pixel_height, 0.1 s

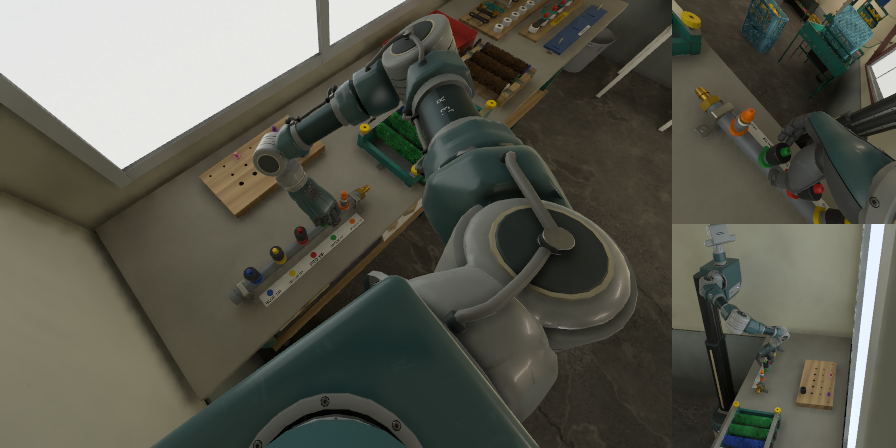R -38 645 315, -1 100 -2, 85 0 -52, 45, tips 15 17 124, 24 77 126, 6 77 126, -10 40 66, -22 40 59. Base. Head -34 66. Camera 753, 0 91 40, 100 0 0

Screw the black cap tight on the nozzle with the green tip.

R321213108501458500501t500500500i500499500m500500500r500500500l500500500 B500500500
